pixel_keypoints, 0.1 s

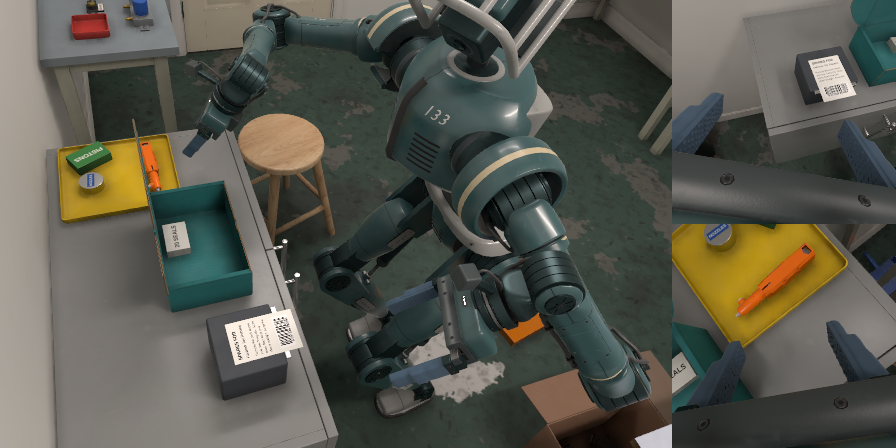R -293 -182 1158, -63 45 63, 11 -75 65, 79. L 84 154 739, -83 40 38, 3 -65 76, 110. Base. Camera 906, 11 -65 -76

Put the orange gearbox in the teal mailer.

R387317502353392500364347500 L645624500 B500500500
